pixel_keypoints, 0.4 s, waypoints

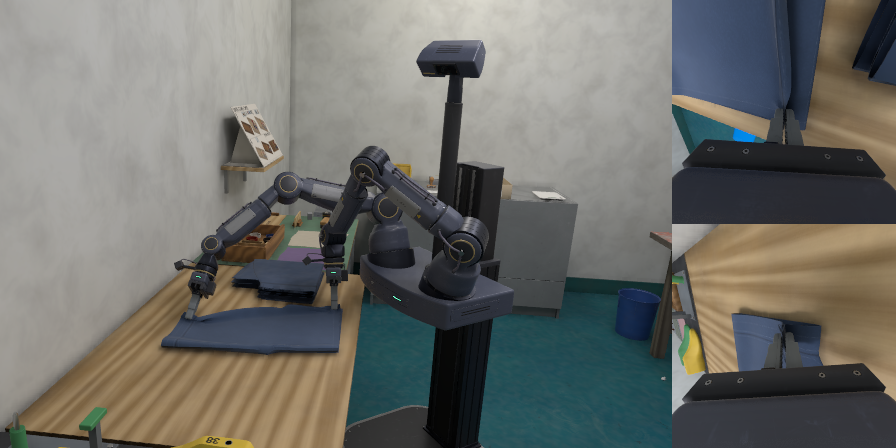R -437 274 1548, -22 89 -40, -8 40 91, 5. L -5 260 1654, 2 100 -6, 1 6 100, 3. Base. Camera 716, 4 -96 -26

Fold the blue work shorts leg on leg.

R367578497352631491355637503 L497564499497619506497621492
